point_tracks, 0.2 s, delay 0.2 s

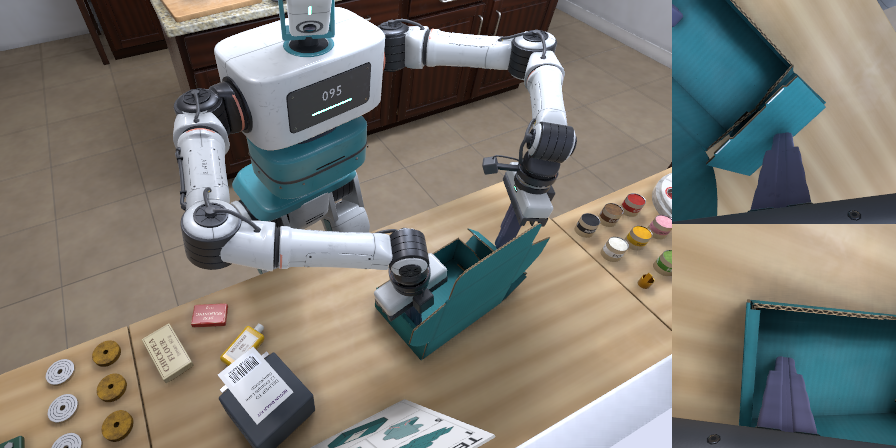R 159 192 908, 18 57 80, 83 -53 19, 0. L 352 39 944, -5 69 72, 1 -73 69, 0. Base. Camera 826, -1 -66 -75
0: (410.6, 290.9, 0.812)
1: (409.5, 320.1, 0.906)
2: (417.3, 314.4, 0.910)
10: (521.6, 200.3, 0.857)
11: (500.6, 237.9, 0.951)
12: (502.9, 245.0, 0.937)
base: (0.000, 0.000, 0.000)

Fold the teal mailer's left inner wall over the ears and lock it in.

0: (410.2, 294.1, 0.822)
1: (409.2, 322.2, 0.917)
2: (417.0, 316.6, 0.920)
10: (508.7, 203.7, 0.841)
11: (492.5, 239.7, 0.938)
12: (492.0, 247.0, 0.926)
